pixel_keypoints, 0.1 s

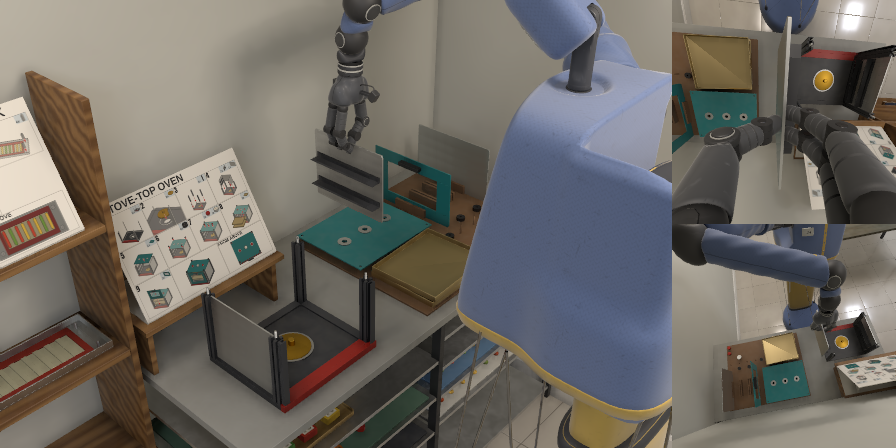R 27 -198 2073, -3 87 49, -69 33 -64, 0, tips 0 -12 176, 15 7 177, -15 8 177. Base. Camera 1440, -2 -84 -54

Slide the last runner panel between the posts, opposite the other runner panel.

R499327478500396478494400478t500528485i500478489m500480490 B500500500
